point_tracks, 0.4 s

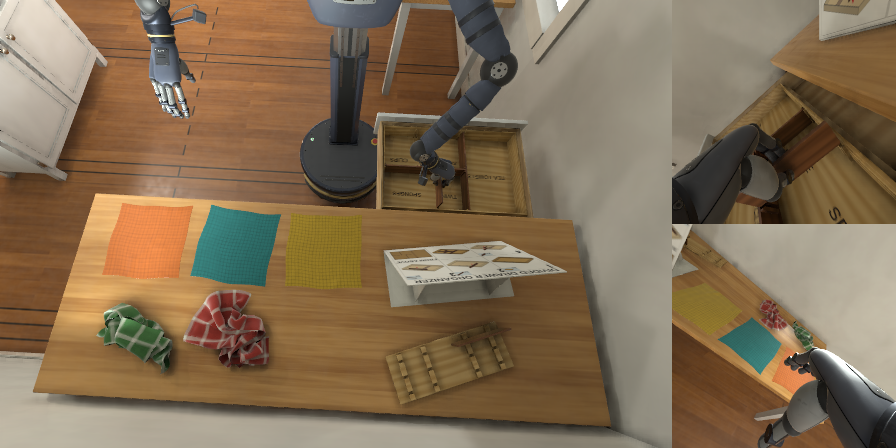R -407 -352 847, -1 31 95, -4 95 -31, 96, tips 15 -12 123, 21 106 124, 4 106 125, -13 107 122, -28 104 102. L 408 -158 1212, 9 33 94, -98 -12 14, 0, tips 15 -38 123, 23 -53 125, 6 -51 125, -10 -43 56, -22 -42 51. Base. Camera 1202, 1 -30 -95
0: (164.9, 60.0, 0.733)
1: (191.2, 78.3, 0.865)
2: (183.4, 113.0, 0.830)
3: (0.015, -0.012, 0.123)
4: (0.021, 0.106, 0.124)
5: (0.004, 0.106, 0.125)
6: (-0.013, 0.107, 0.122)
7: (-0.028, 0.104, 0.102)
10: (445.7, 167.8, 1.100)
11: (435.7, 182.6, 1.214)
12: (440.9, 183.2, 1.211)
13: (0.015, -0.038, 0.123)
14: (0.023, -0.053, 0.125)
15: (0.006, -0.051, 0.125)
16: (-0.010, -0.043, 0.056)
17: (-0.022, -0.042, 0.051)
base: (0.000, 0.000, 0.000)

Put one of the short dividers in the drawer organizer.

0: (165.0, 59.9, 0.733)
1: (191.2, 78.3, 0.865)
2: (183.4, 113.0, 0.830)
10: (445.0, 168.4, 1.104)
11: (435.3, 183.0, 1.219)
12: (440.5, 183.5, 1.216)
13: (0.020, -0.071, 0.105)
14: (0.019, -0.035, 0.116)
15: (0.005, -0.033, 0.114)
16: (-0.010, -0.044, 0.056)
